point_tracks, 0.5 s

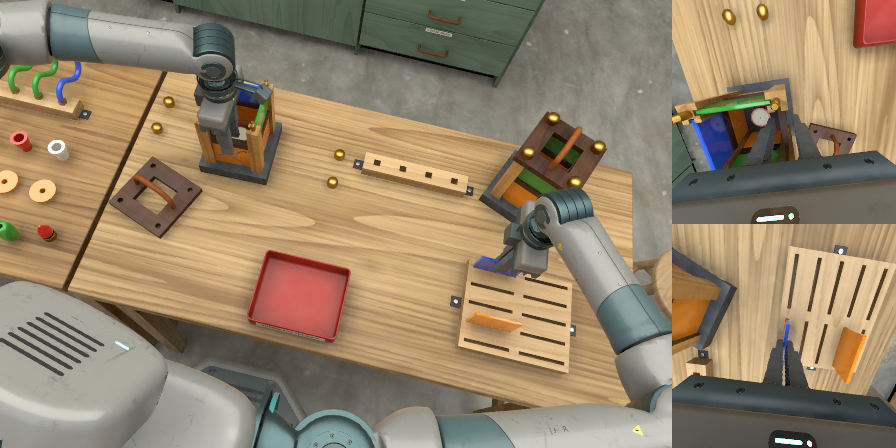R 340 82 1070, -8 39 92, -23 89 -40, 5. L -218 -172 1075, -7 40 91, -19 89 -41, 32. Base. Camera 1053, 8 -40 -91
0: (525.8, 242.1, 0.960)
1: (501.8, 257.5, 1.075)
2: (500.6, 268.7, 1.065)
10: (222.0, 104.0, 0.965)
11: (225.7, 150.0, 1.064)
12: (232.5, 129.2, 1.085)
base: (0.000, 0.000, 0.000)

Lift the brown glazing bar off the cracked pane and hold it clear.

0: (524.4, 242.4, 0.964)
1: (500.9, 259.0, 1.077)
2: (500.0, 268.0, 1.069)
10: (222.1, 104.1, 0.966)
11: (228.0, 143.5, 1.071)
12: (230.6, 135.5, 1.079)
base: (0.000, 0.000, 0.001)
